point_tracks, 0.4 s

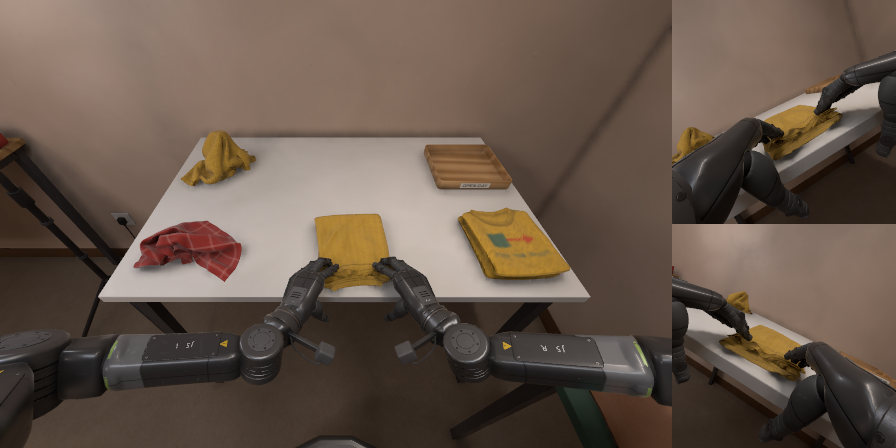R 107 151 647, -39 23 89, -15 -97 18, 96, tips 15 -12 123, 22 106 124, 4 106 125, -13 107 122, -28 105 102. L -15 153 647, 39 23 89, -15 97 -18, 96, tips 15 12 123, 21 -104 125, 4 -107 125, -12 -107 122, -28 -103 103. Base. Head 0 42. Camera 1349, 0 -70 -72
0: (416.5, 288.6, 0.540)
1: (387.0, 316.2, 0.636)
2: (377.8, 264.2, 0.657)
3: (0.015, -0.012, 0.123)
4: (0.022, 0.106, 0.124)
5: (0.004, 0.106, 0.125)
6: (-0.013, 0.107, 0.122)
7: (-0.028, 0.105, 0.102)
10: (302.0, 289.3, 0.540)
11: (324.4, 316.9, 0.636)
12: (332.1, 264.9, 0.658)
13: (0.015, 0.012, 0.123)
14: (0.021, -0.104, 0.125)
15: (0.004, -0.107, 0.125)
16: (-0.012, -0.107, 0.122)
17: (-0.028, -0.103, 0.103)
base: (0.000, 0.000, 0.000)
head: (0.000, 0.732)

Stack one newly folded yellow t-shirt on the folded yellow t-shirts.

0: (417.0, 286.6, 0.537)
1: (387.2, 315.3, 0.632)
2: (377.9, 263.1, 0.655)
4: (0.021, 0.106, 0.124)
7: (-0.028, 0.104, 0.103)
10: (302.1, 287.2, 0.538)
11: (324.6, 315.9, 0.633)
12: (332.3, 263.7, 0.656)
14: (0.021, -0.106, 0.124)
17: (-0.028, -0.105, 0.102)
head: (-0.003, 0.731)
